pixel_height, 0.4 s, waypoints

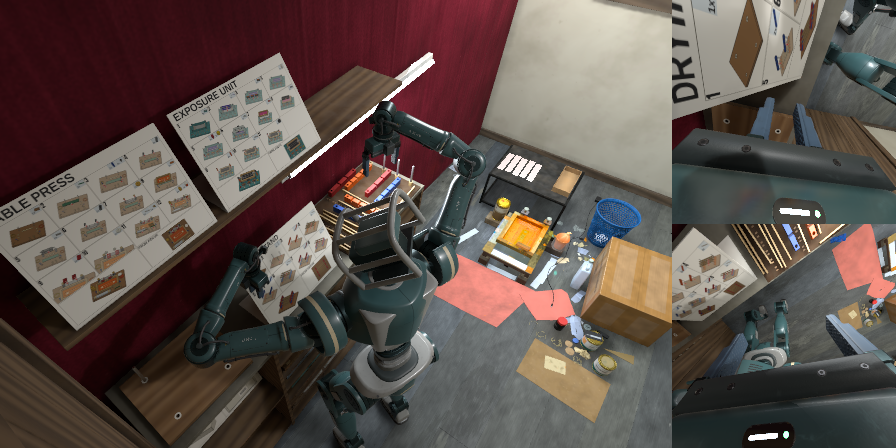R 140 932 1108, 0 100 0, 83 0 55, 110. L -286 1210 787, 0 100 0, 79 0 -61, 28. Base. Camera 1430, -1 74 67, 100 1 0

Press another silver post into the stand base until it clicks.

R379165498500500500500 L255290220500500500500 B508479500
